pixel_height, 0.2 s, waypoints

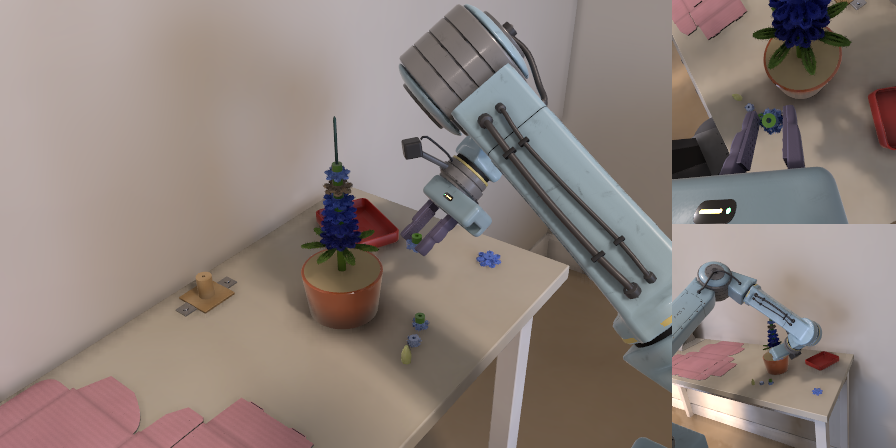R 82 549 844, -70 64 -33, -43 -1 90, 28. Camera 665, -2 53 85, 100 4 0

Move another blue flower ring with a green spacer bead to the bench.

R420262068500500500495
